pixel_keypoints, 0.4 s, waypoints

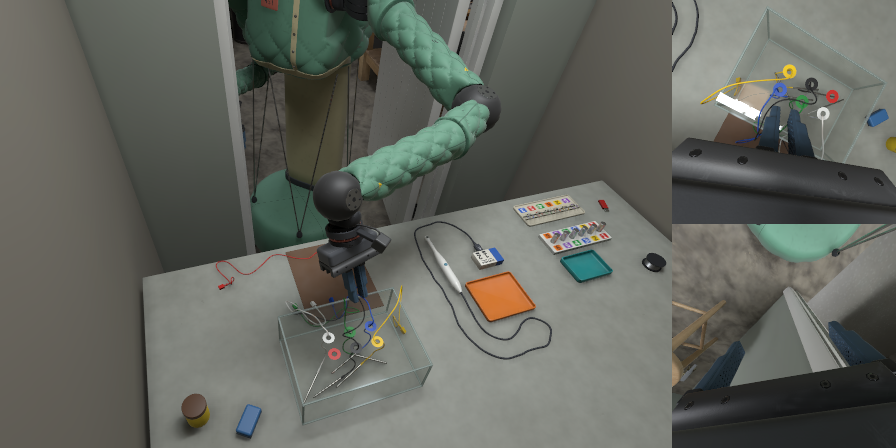R -405 -299 1638, -2 79 61, 98 15 -16, 110. L 43 136 853, 19 89 42, -82 38 -44, 12. Camera 1678, 6 -69 -72

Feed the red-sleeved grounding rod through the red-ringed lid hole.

R388335500 L471450598477529597489519597
